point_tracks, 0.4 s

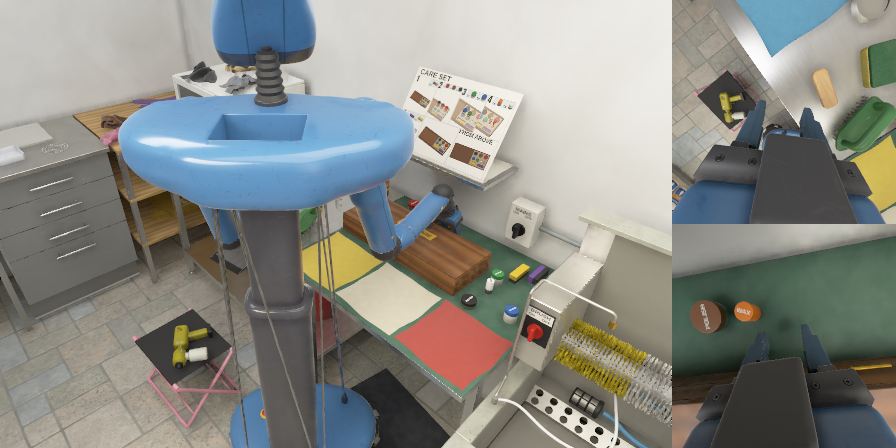R 441 24 1847, 31 58 75, 69 40 -60, 48. L -326 -124 1882, 2 59 81, 100 3 -4, 50. Base. Camera 1949, 0 -83 -56
0: (445.9, 210.6, 1.757)
1: (443.0, 225.8, 1.867)
2: (457.9, 233.1, 1.826)
10: (246.1, 170.3, 1.785)
11: (260.3, 191.3, 1.880)
12: (242.4, 190.9, 1.883)
base: (0.000, 0.000, 0.000)

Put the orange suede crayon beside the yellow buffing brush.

0: (441.3, 204.0, 1.801)
1: (438.6, 219.2, 1.912)
2: (453.1, 226.2, 1.872)
10: (246.0, 170.3, 1.785)
11: (260.2, 191.3, 1.880)
12: (242.3, 190.9, 1.883)
